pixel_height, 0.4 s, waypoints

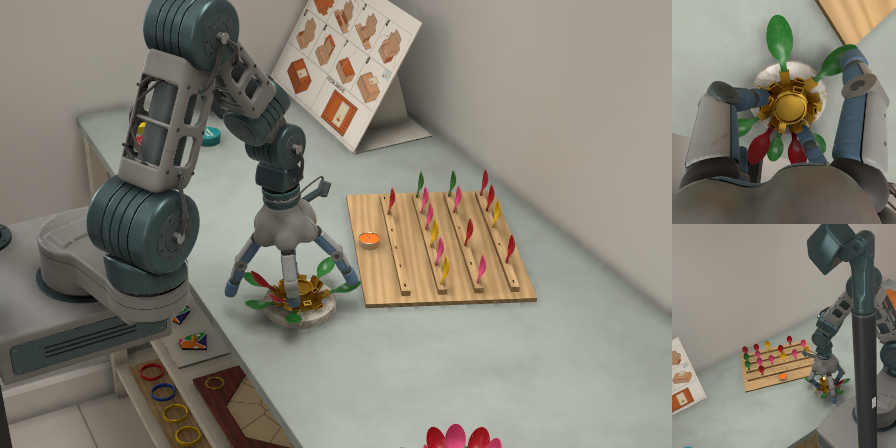R -58 1036 1481, 9 100 1, 7 0 -100, 58, tips 0 -38 156, 97 0 156, 0 39 157, -101 0 154. Base. Camera 1085, 1 53 85, 100 -1 0

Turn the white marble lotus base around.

R291281050500519500493t500499500i500500500m500501500r500500500 B500500500
